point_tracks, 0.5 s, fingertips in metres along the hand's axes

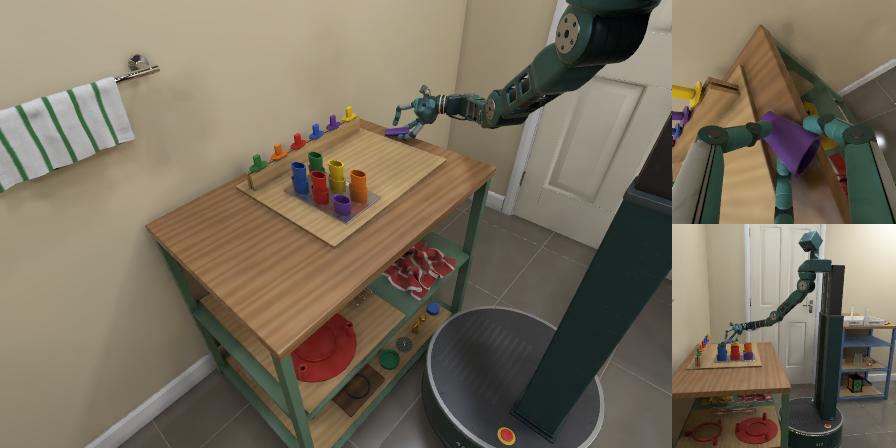R 228 -338 1385, -64 38 67, 69 67 28, 46, tips 0 -25 150, 30 17 152, -30 17 152. Base. Camera 679, -6 -76 -65
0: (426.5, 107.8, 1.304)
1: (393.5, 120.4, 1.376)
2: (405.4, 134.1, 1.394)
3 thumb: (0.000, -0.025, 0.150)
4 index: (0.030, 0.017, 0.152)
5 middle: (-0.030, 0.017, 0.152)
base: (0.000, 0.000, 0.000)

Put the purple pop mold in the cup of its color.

0: (424.0, 91.2, 1.266)
1: (391.4, 107.5, 1.337)
2: (401.3, 118.3, 1.353)
3 thumb: (0.000, -0.025, 0.151)
4 index: (0.020, 0.012, 0.149)
5 middle: (-0.020, 0.011, 0.149)
